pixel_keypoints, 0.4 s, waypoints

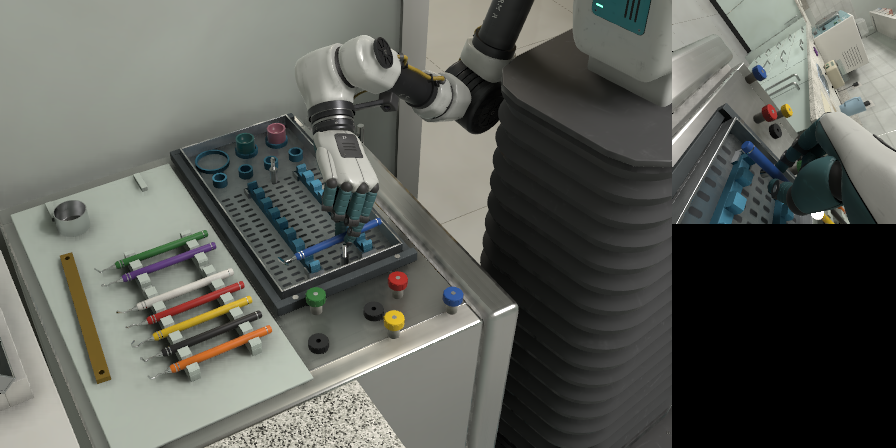R 13 11 1268, -18 93 33, 47 38 -80, 0, tips 15 36 125, 16 57 126, 6 44 66, -10 42 59, -21 40 54. Base. Camera 901, -1 -75 -67

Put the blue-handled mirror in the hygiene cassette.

R524391501505509501512517501t501508498i501493498m500500500r500500500l501500501 B500500500
